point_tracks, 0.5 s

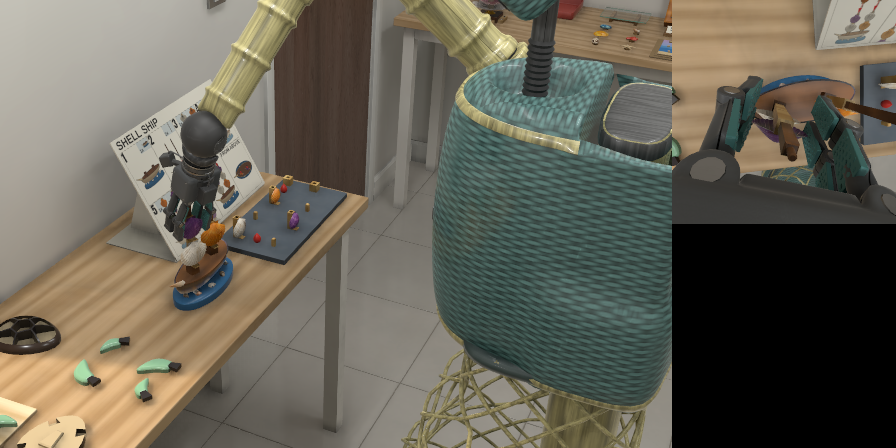R -301 -3 1888, -24 71 66, 72 -33 61, 54. Base. Camera 1134, 2 -86 -50
0: (194.9, 177.5, 1.808)
1: (171.9, 227.5, 1.865)
2: (201.5, 215.4, 1.911)
base: (0.000, 0.000, 0.000)

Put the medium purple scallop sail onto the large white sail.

0: (195.0, 179.5, 1.811)
1: (173.8, 228.6, 1.871)
2: (199.8, 217.9, 1.911)
